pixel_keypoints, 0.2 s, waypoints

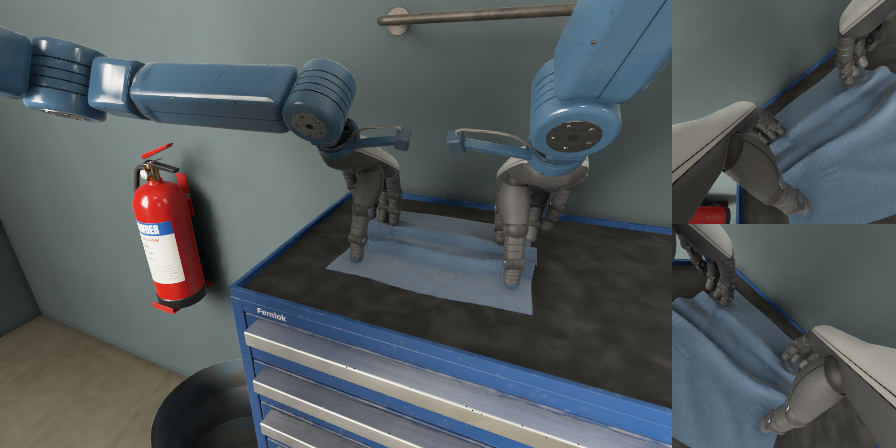R 272 45 631, 4 90 43, 30 -42 85, 115, tips 21 0 178, 30 134 179, 6 141 178, -18 137 172, -39 138 150. L 69 15 717, 5 90 43, -47 41 -78, 127, tips 21 7 177, 30 -141 178, 6 -142 178, -18 -142 173, -39 -140 150. Camera 1303, -4 -90 -43

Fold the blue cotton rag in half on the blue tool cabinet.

R682437503673580501668515506t501499500i500500500m500500500r500498500l500498501 L537418504521541506552491501t500498501i500500500m500502500r501500500l500499499
